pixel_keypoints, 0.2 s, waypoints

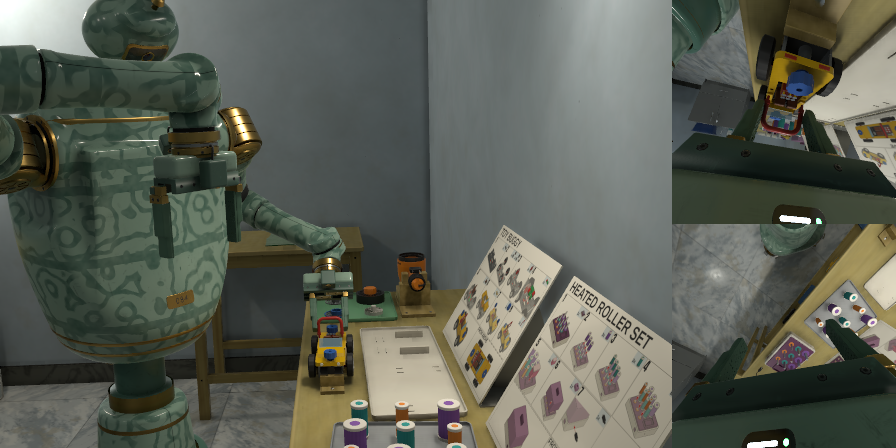R -187 23 960, 4 98 18, 63 -16 76, 110. L -13 220 1504, 5 82 -58, 100 -4 4, 55. Base. Camera 569, -4 -98 -17

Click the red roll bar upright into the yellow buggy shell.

L492580500510651502479652500 B500500500
